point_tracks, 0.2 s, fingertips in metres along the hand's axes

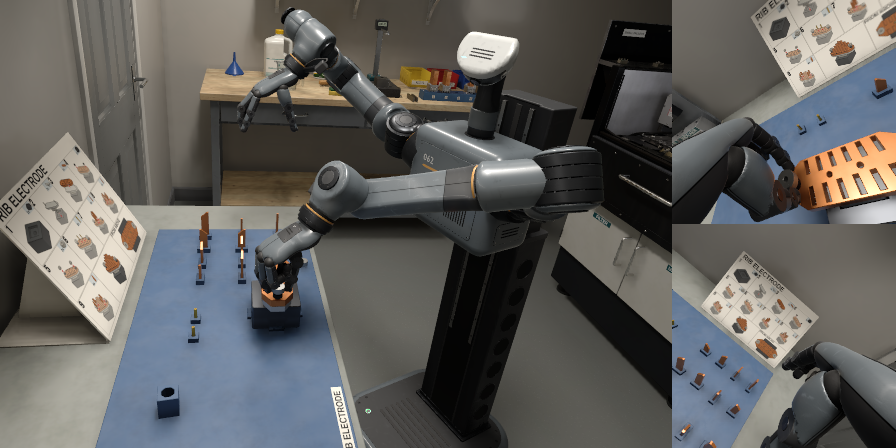R -158 -232 1184, -9 89 45, -97 2 -24, 96, tips 17 -13 122, 29 106 123, 6 107 125, -18 107 121. L -107 114 918, -7 89 45, 90 -14 42, 9, tips 17 -27 124, 25 -61 125, 6 -44 68, -13 -40 60. Base. Camera 650, 9 -89 -45
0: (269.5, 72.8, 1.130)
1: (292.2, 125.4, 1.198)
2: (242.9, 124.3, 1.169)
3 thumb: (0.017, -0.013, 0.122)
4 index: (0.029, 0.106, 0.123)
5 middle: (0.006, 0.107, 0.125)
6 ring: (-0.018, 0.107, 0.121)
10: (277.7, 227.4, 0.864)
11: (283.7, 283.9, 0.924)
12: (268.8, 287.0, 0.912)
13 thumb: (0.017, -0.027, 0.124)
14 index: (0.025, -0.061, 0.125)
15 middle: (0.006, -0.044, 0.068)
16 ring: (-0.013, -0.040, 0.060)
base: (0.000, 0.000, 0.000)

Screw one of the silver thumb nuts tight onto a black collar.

0: (269.3, 73.0, 1.129)
1: (292.0, 125.6, 1.197)
2: (242.7, 124.5, 1.169)
10: (277.2, 228.1, 0.861)
11: (280.6, 286.5, 0.916)
12: (269.5, 286.0, 0.914)
13 thumb: (0.017, -0.039, 0.121)
14 index: (0.024, -0.051, 0.122)
15 middle: (0.006, -0.044, 0.066)
16 ring: (-0.013, -0.041, 0.058)
